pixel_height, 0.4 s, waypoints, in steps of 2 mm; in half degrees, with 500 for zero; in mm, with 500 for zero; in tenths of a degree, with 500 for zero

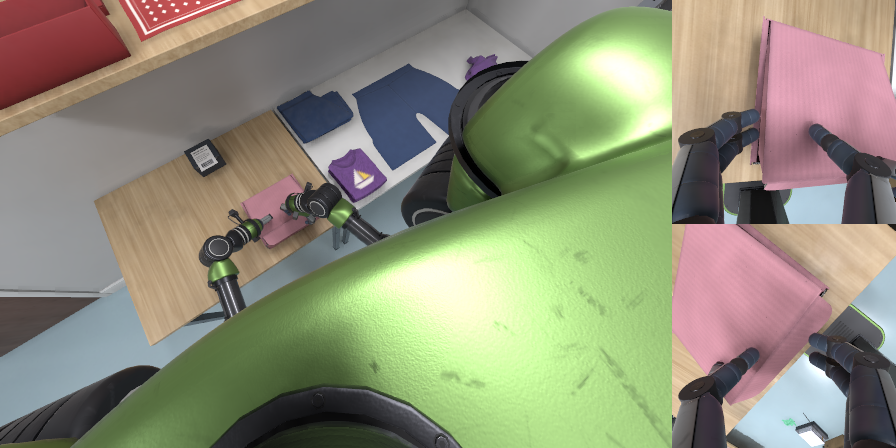R -135 768 285, -17 98 6, 95 18 -26, 54, tips 0 -36 146, 12 35 147, -12 35 147. L -280 791 255, -4 90 43, 80 -23 55, 54, tips 0 36 145, 12 -35 147, -12 -35 147. Base. Camera 1709, 0 95 31, 100 0 0

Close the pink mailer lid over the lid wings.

R298217464500505505499t500499500i500500500m500500500 L254219470489504503501t500500500i500500500m500500500 B500500500
